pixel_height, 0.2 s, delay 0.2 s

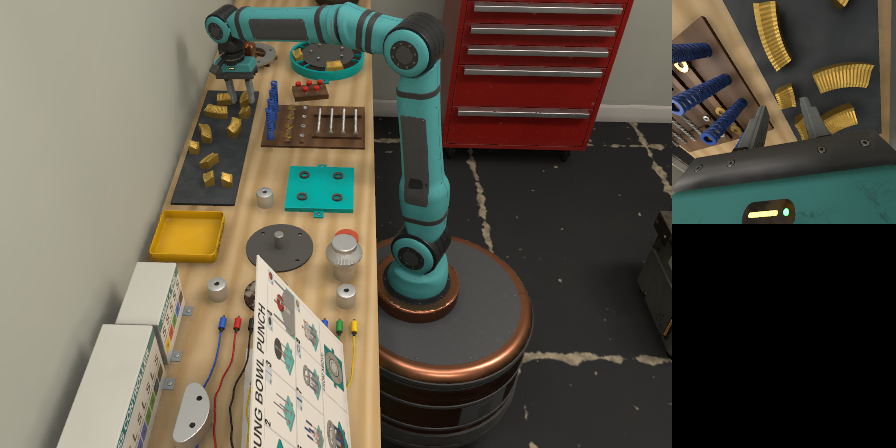R -260 993 1635, 13 99 -3, -97 13 22, 44. Camera 1061, 1 67 74, 100 -1 0

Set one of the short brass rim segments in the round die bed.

R242100060500500500500
